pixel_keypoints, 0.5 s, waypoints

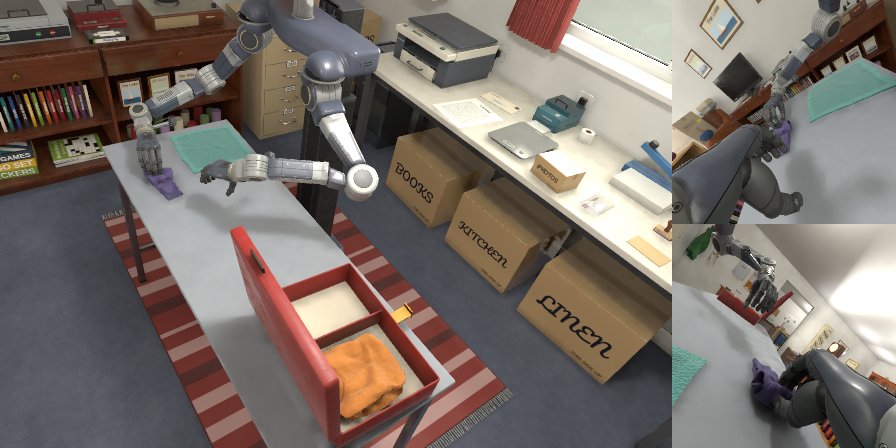R -618 -184 1673, 14 98 16, 40 9 -91, 9, tips 15 37 123, 21 60 125, 4 62 125, -13 57 121, -27 59 110. L -372 -125 1546, -35 56 75, 74 66 -15, 59, tips 15 -10 124, 21 -84 125, 4 -84 125, -13 -85 122, -28 -87 109. Base. Camera 1120, 13 -72 -68

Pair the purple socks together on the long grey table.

R316366482322418492323419498t500503499i500497499m500499499r500500500l500500500 L391405500394455499375428500t500500500i500501500m500500500r500501500l500500500 B500501500
